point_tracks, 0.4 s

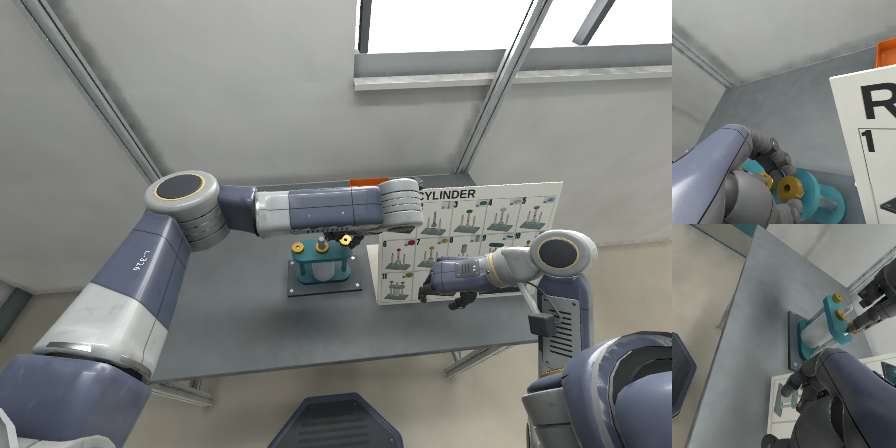R 215 164 540, 0 64 76, -97 -19 17, 27, tips 15 18 124, 15 76 125, 6 44 74, -10 40 66, -22 39 60. L 22 36 601, 0 64 77, 71 54 -45, 20, tips 15 -29 124, 24 -64 125, 7 -64 125, -10 -43 55, -22 -42 51. Base. Head -5 50. Camera 651, 0 -64 -77
0: (458.5, 272.5, 0.448)
1: (449.3, 303.7, 0.536)
2: (426.1, 298.2, 0.544)
3: (0.015, 0.018, 0.124)
4: (0.015, 0.076, 0.125)
5: (0.006, 0.044, 0.074)
6: (-0.010, 0.040, 0.066)
7: (-0.022, 0.039, 0.060)
10: (346.4, 202.5, 0.509)
11: (350.9, 243.5, 0.592)
12: (338.5, 233.8, 0.610)
13: (0.015, -0.029, 0.124)
14: (0.024, -0.064, 0.125)
15: (0.007, -0.064, 0.125)
16: (-0.010, -0.043, 0.055)
17: (-0.022, -0.042, 0.051)
base: (0.000, 0.000, 0.000)
head: (-0.086, 0.871)

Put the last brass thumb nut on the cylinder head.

0: (458.4, 272.5, 0.448)
1: (449.2, 303.7, 0.536)
2: (426.1, 298.3, 0.544)
4: (0.014, 0.076, 0.125)
7: (-0.021, 0.039, 0.060)
10: (345.6, 206.5, 0.519)
11: (347.9, 244.7, 0.605)
12: (340.1, 238.6, 0.616)
13: (0.016, -0.045, 0.119)
14: (0.023, -0.057, 0.123)
15: (0.006, -0.055, 0.121)
16: (-0.010, -0.044, 0.055)
